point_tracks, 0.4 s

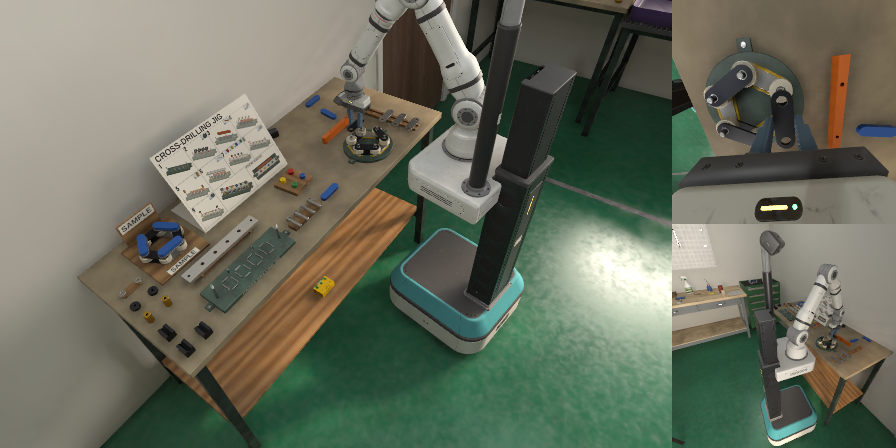R 76 -389 1734, 8 66 75, -79 -42 45, 29. Base. Camera 1136, -8 -66 -75
0: (353.3, 94.4, 1.644)
1: (360.0, 123.7, 1.724)
2: (349.6, 119.6, 1.745)
base: (0.000, 0.000, 0.000)

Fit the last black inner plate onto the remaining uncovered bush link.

0: (353.1, 95.8, 1.646)
1: (358.9, 124.7, 1.727)
2: (350.4, 121.4, 1.745)
